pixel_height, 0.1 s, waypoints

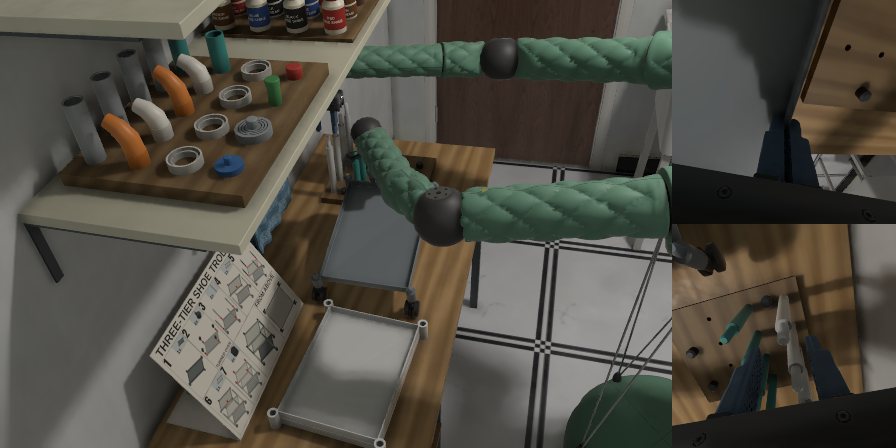R -132 1037 1653, 0 100 0, -95 0 33, 40. L 46 1134 1476, 28 95 15, 28 -22 93, 3. Base. Camera 1298, -6 65 76, 100 10 0

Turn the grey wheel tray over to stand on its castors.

R326127261500500500500 L394191122486500503497 B500500500
